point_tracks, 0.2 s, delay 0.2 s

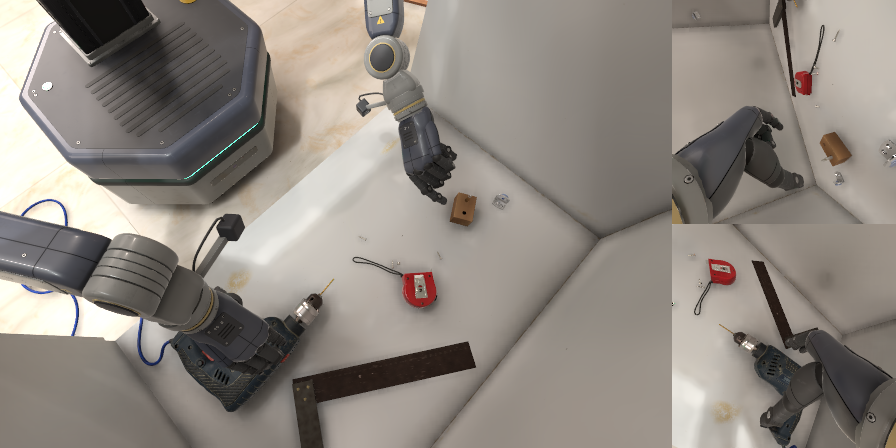R -138 151 554, -14 17 97, 75 66 0, 96, tips 15 -18 120, 21 110 122, 4 112 122, -13 112 119, -28 110 99. L 208 -89 658, 78 41 46, 29 -90 32, 55, tips 15 1 125, 15 -94 125, 6 -43 74, -10 -40 66, -21 -39 60. Camera 828, -2 -33 -94
0: (239.2, 327.0, 0.437)
1: (221.1, 293.9, 0.554)
2: (276.0, 341.9, 0.554)
3: (0.015, -0.018, 0.120)
4: (0.021, 0.110, 0.122)
5: (0.004, 0.112, 0.122)
6: (-0.013, 0.112, 0.119)
7: (-0.028, 0.110, 0.099)
10: (400.5, 142.9, 0.603)
11: (448.4, 159.2, 0.670)
12: (440.9, 193.3, 0.646)
13: (0.015, 0.001, 0.125)
14: (0.015, -0.094, 0.125)
15: (0.006, -0.043, 0.074)
16: (-0.010, -0.040, 0.066)
17: (-0.021, -0.039, 0.060)

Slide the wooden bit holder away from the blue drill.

0: (239.0, 327.1, 0.437)
1: (221.1, 294.0, 0.554)
2: (275.9, 341.9, 0.554)
4: (0.021, 0.113, 0.121)
5: (0.004, 0.111, 0.122)
6: (-0.013, 0.113, 0.119)
7: (-0.028, 0.109, 0.099)
10: (393.3, 134.4, 0.587)
11: (443.1, 151.9, 0.654)
12: (435.2, 186.6, 0.630)
15: (0.006, -0.044, 0.074)
